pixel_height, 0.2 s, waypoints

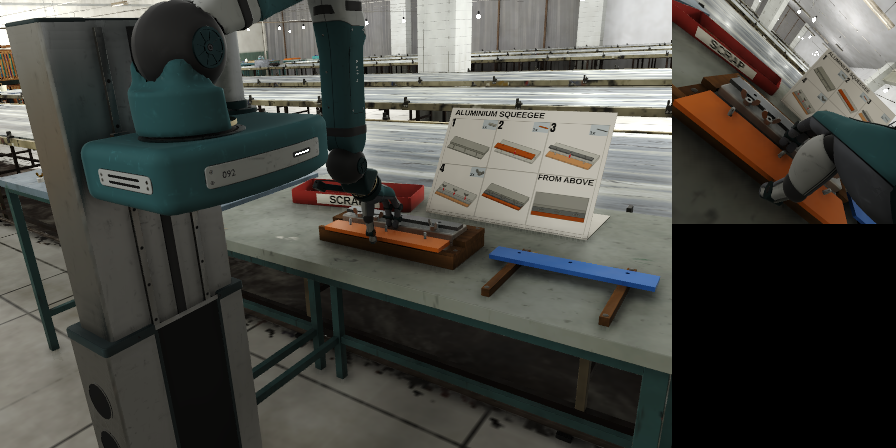R 78 404 1106, 8 98 16, 61 -17 78, 60, tips 15 9 124, 21 84 125, 4 84 125. Base. Camera 460, -2 33 94, 100 6 0

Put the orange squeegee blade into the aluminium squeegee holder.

R381222072501501500501t500499500i500500500m500502500 B499500500
